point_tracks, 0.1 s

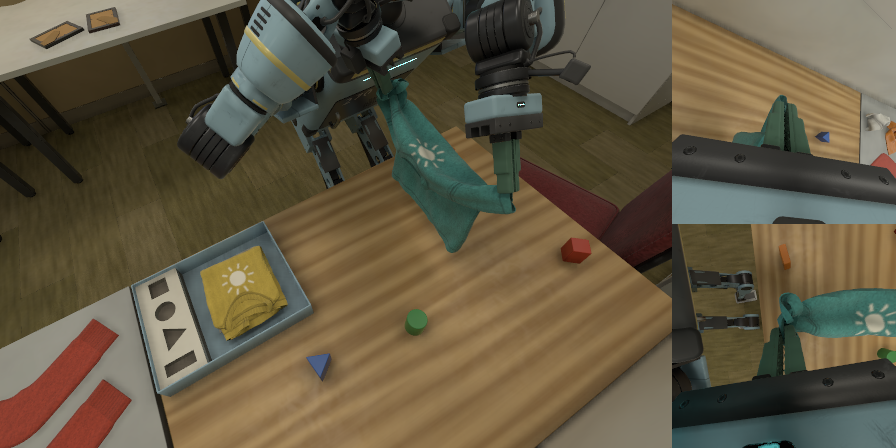R 89 -262 629, 39 35 85, 60 61 -52, 4. L 250 -58 486, 15 97 18, -85 22 -49, 3. Base. Camera 1456, -6 -56 -83
0: (362.1, 30.3, 0.526)
1: (378.2, 81.2, 0.635)
2: (386.9, 86.3, 0.623)
10: (502.3, 97.5, 0.465)
11: (502.4, 184.6, 0.481)
12: (511.8, 182.1, 0.492)
base: (0.000, 0.000, 0.000)

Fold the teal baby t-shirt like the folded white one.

0: (362.0, 30.2, 0.526)
1: (377.8, 80.9, 0.636)
2: (387.3, 86.5, 0.622)
10: (502.2, 97.5, 0.465)
11: (503.0, 184.3, 0.481)
12: (511.2, 182.2, 0.491)
base: (0.000, -0.001, 0.000)
